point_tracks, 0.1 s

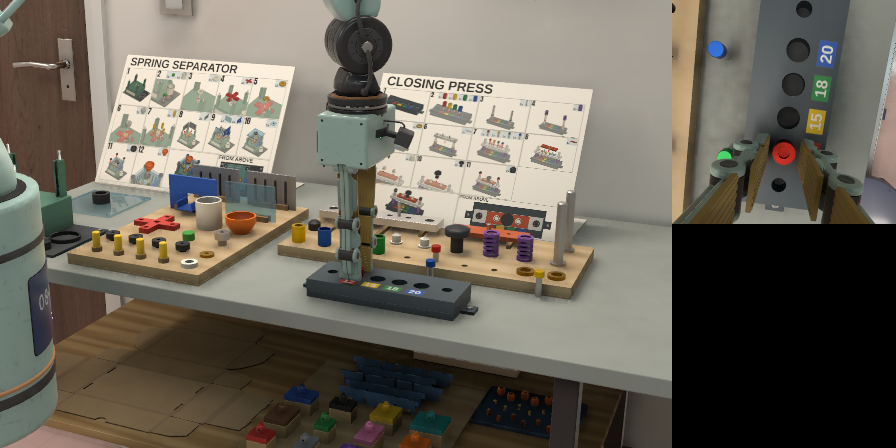R 32 57 1549, 0 95 30, -41 28 -87, 34. Base. Camera 579, 0 -95 -30
0: (355.9, 185.4, 1.513)
1: (362.0, 254.1, 1.573)
2: (348.7, 264.8, 1.526)
base: (0.000, 0.000, 0.000)

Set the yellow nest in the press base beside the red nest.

0: (355.7, 182.2, 1.512)
1: (361.8, 251.0, 1.572)
2: (348.4, 261.6, 1.525)
